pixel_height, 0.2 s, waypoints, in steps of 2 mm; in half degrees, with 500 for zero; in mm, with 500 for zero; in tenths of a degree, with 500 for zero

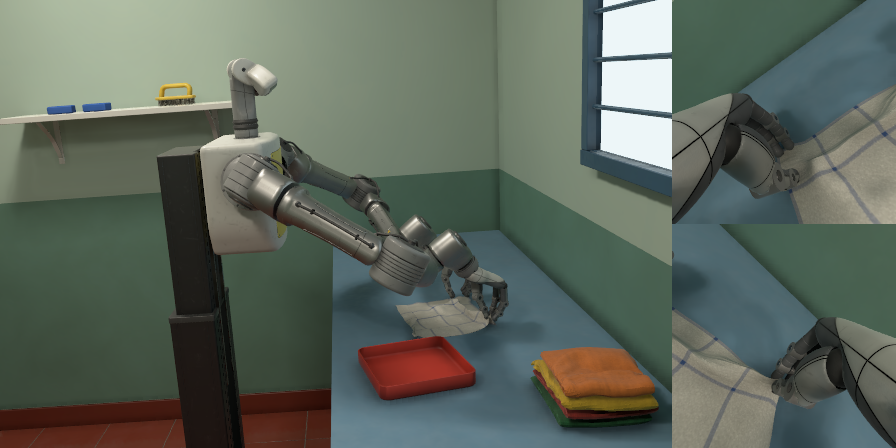R 362 646 1657, 2 100 1, 97 -2 23, 0, tips 18 46 133, 25 59 135, 6 58 135, -11 54 131. L 321 657 1873, 4 100 1, -99 4 -15, 24, tips 15 -31 134, 25 -71 135, 7 -71 135, -11 -72 131. Base. Camera 1482, -2 22 98, 100 7 0

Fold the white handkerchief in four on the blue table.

R488313418t501515494i498490496m500496498r500501500 L459292412500500500501t500500500i500501500m500500500r500501500 B500500500
